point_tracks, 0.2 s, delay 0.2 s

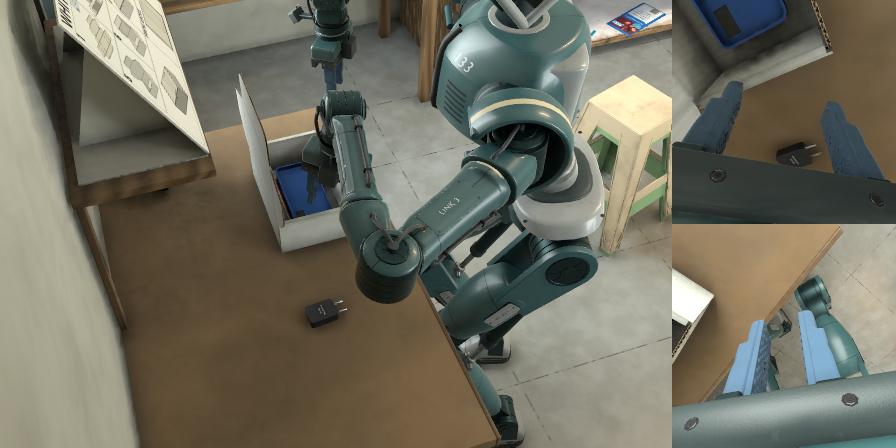R -3 -288 1697, 4 67 74, 36 -70 62, 24. L -8 -38 1485, -9 69 71, 93 32 -19, 64. Base. Camera 1184, -3 -68 -74
0: (331.0, 31.9, 1.608)
1: (329.4, 88.2, 1.683)
2: (337.3, 75.3, 1.710)
10: (336.9, 150.4, 1.399)
11: (352.4, 209.0, 1.477)
12: (308.9, 194.0, 1.493)
base: (0.000, 0.000, 0.000)

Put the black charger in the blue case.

0: (331.0, 32.0, 1.608)
1: (329.4, 88.2, 1.683)
2: (337.3, 75.3, 1.710)
10: (334.3, 207.6, 1.357)
11: (347.2, 270.4, 1.424)
12: (316.3, 241.6, 1.466)
